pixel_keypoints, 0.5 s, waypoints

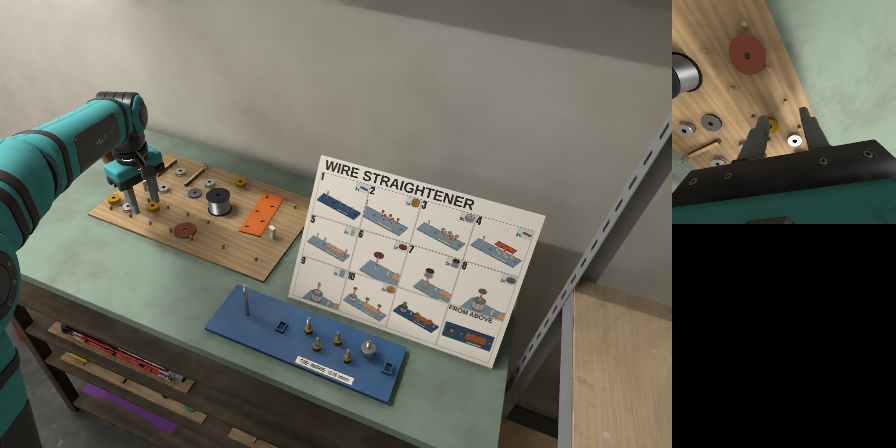R -436 -49 1054, -6 75 66, -60 50 -62, 42. Camera 763, 7 -74 -67

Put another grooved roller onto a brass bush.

R277397543302451540279469541
